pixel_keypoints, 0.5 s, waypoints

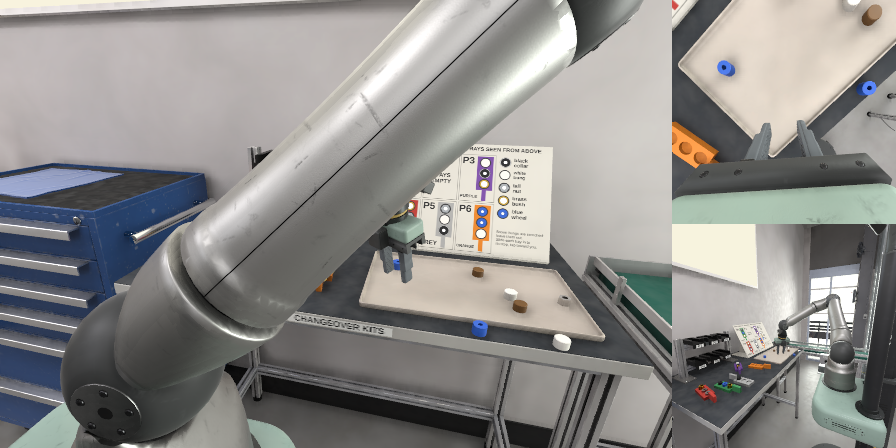R 117 89 670, 19 86 48, 60 28 -75, 36. Base. Camera 385, 1 -94 -35

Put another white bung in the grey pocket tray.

R671518369660596382688620363 B500500500
